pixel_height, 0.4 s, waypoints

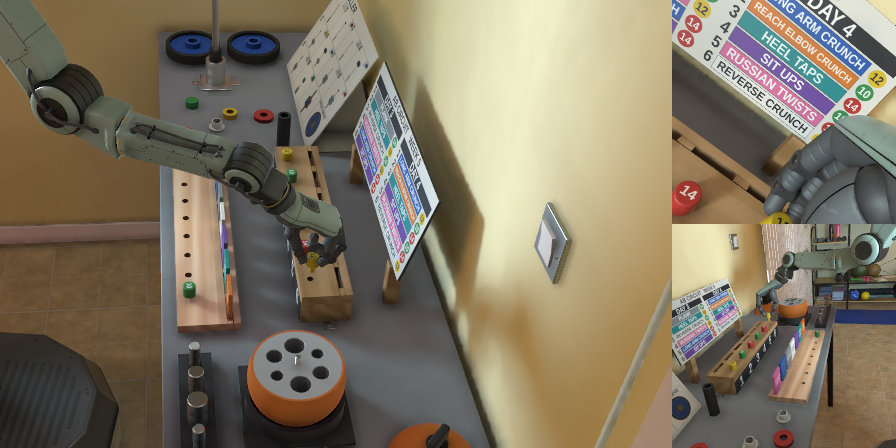R 52 1123 1266, 3 100 0, 99 -3 16, 16, tips 20 37 149, 31 72 149, 8 72 150, -14 51 67. Base. Camera 1254, 5 63 77, 100 -8 0

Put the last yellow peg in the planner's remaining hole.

R311256126498501500485t501518495i498492497m499491496r500500500 B500500500
